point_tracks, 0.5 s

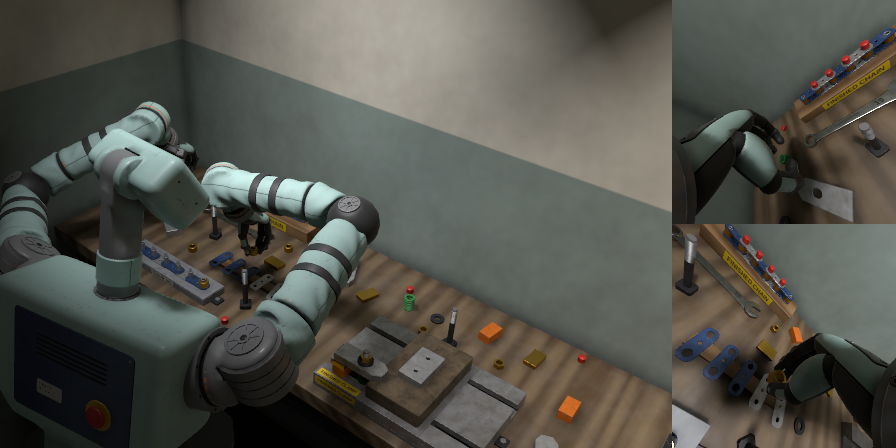R -175 53 1466, -10 89 45, 69 -26 68, 13, tips 13 26 104, 17 53 105, 3 51 105. L -352 -107 1625, -5 84 54, -39 48 -78, 16, tips 14 -20 91, 14 -59 92, 5 -37 63. Base. Camera 942, 4 -84 -55
0: (255.0, 196.4, 1.413)
1: (246.0, 250.2, 1.455)
2: (258.2, 245.6, 1.478)
3: (0.013, 0.026, 0.104)
4: (0.017, 0.053, 0.105)
5: (0.003, 0.051, 0.105)
10: (181.0, 130.6, 1.559)
11: (180.4, 180.6, 1.611)
12: (188.9, 174.0, 1.639)
13: (0.014, -0.020, 0.091)
14: (0.014, -0.059, 0.092)
15: (0.005, -0.037, 0.063)
base: (0.000, 0.000, 0.000)

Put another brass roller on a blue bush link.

0: (193.5, 204.5, 1.406)
1: (188.1, 258.4, 1.448)
2: (194.3, 255.1, 1.464)
3: (0.014, 0.036, 0.101)
4: (0.017, 0.045, 0.103)
5: (0.004, 0.048, 0.104)
10: (181.0, 130.6, 1.559)
11: (180.4, 180.6, 1.610)
12: (189.0, 173.9, 1.638)
15: (0.005, -0.037, 0.062)
